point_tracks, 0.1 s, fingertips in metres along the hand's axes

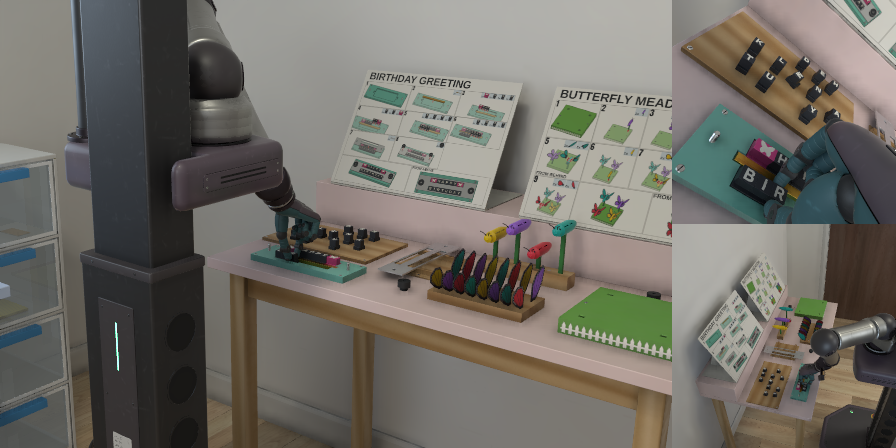R -89 60 1861, -2 96 29, 60 -22 77, 5, tips 16 32 124, 16 60 125, 7 45 63, -11 43 56, -22 42 51. Base. Camera 589, 2 -96 -27
0: (292.5, 196.4, 1.827)
1: (288.5, 253.2, 1.852)
2: (296.2, 250.2, 1.871)
3 thumb: (0.016, 0.032, 0.124)
4 index: (0.016, 0.060, 0.125)
5 middle: (0.007, 0.045, 0.063)
6 ring: (-0.011, 0.043, 0.056)
7 little: (-0.022, 0.042, 0.051)
base: (0.000, 0.000, 0.000)

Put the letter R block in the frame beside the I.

0: (291.7, 193.9, 1.824)
1: (287.0, 251.0, 1.848)
2: (296.0, 247.6, 1.870)
3 thumb: (0.016, 0.029, 0.124)
4 index: (0.016, 0.062, 0.125)
6 ring: (-0.011, 0.044, 0.055)
